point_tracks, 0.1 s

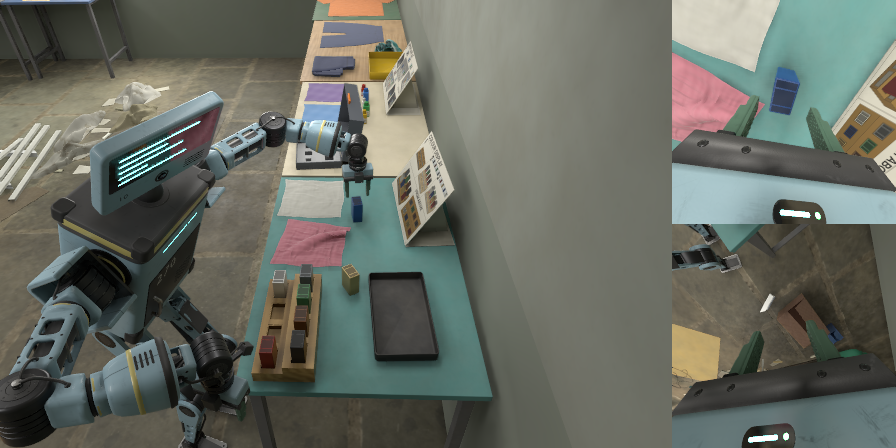R -242 414 1021, 0 76 65, 93 24 -27, 60. L 83 -120 1772, 2 76 64, 99 -10 8, 68. Base. Camera 1975, -2 -77 -64
0: (217.8, 379.5, 0.943)
1: (211.2, 402.0, 1.032)
2: (242.4, 414.4, 1.010)
10: (356.6, 165.9, 1.695)
11: (367.6, 191.0, 1.776)
12: (345.3, 193.1, 1.769)
base: (0.000, 0.000, 0.000)

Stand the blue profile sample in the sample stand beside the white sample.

0: (217.8, 379.6, 0.943)
1: (211.3, 402.1, 1.032)
2: (242.5, 414.5, 1.010)
10: (356.8, 167.4, 1.702)
11: (366.4, 192.6, 1.782)
12: (346.4, 194.3, 1.775)
